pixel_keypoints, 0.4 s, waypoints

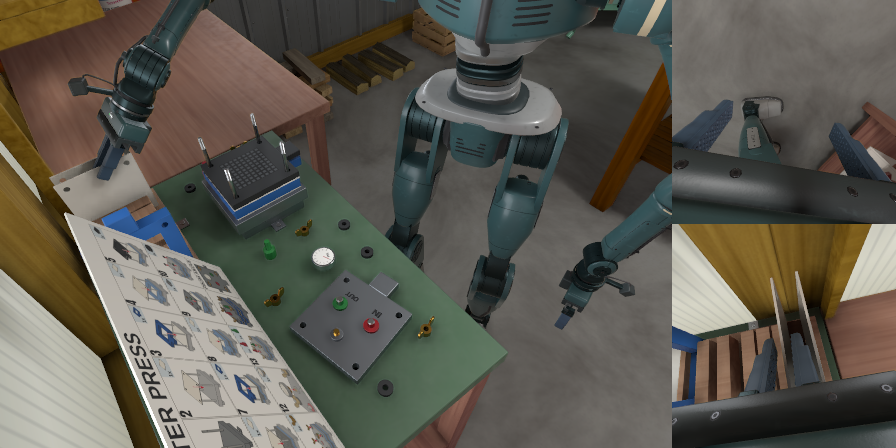R -434 -102 827, -53 80 30, -58 -59 56, 18. L 594 212 1135, 7 65 76, -60 63 -48, 110. Camera 1533, -7 -65 -75

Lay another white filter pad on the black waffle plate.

R292334500269421506266413494 L747584500
